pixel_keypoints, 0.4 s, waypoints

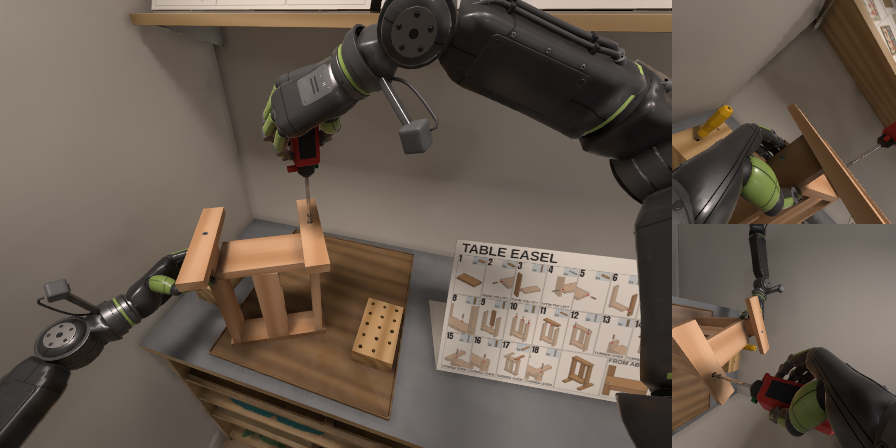R -51 -123 418, -15 14 98, -96 23 -18, 35, tips 13 19 125, 27 69 125, 4 70 124, -12 69 121, -27 68 109. L -242 84 524, 98 -13 17, 21 62 -76, 53, tips 16 -14 124, 21 -82 125, 4 -82 125, -12 -82 122, -27 -77 109. Base. Head -13 38. Camera 640, 0 -79 -61

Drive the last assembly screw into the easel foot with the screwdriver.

R468323522480385512455392520t516561462i493469487m500486496r500493498l500497500 L307578500372581511376547490t504448479i500531492m500518496r500507500l500500500 B500500500
